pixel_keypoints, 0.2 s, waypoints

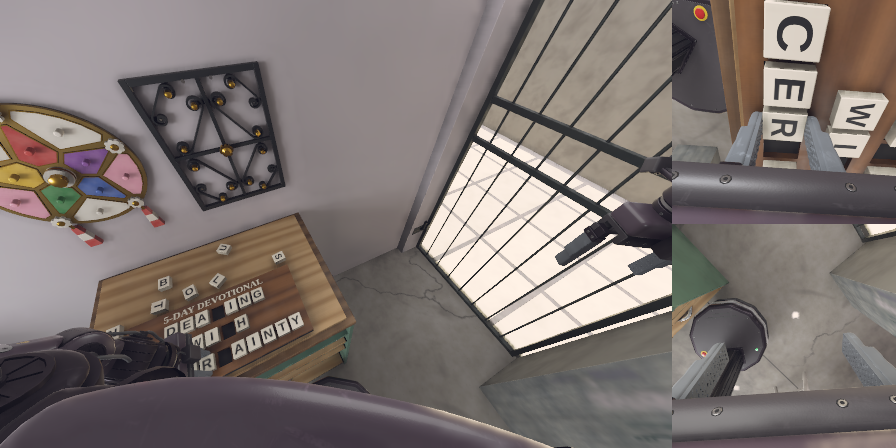R 467 68 394, 0 65 76, 99 12 -10, 110. L -336 360 575, 19 56 81, -44 -69 58, 39. Base. Camera 724, 0 -65 -76

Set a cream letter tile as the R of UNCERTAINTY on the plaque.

R842487501723548500804563500 L332703501368686507370730494
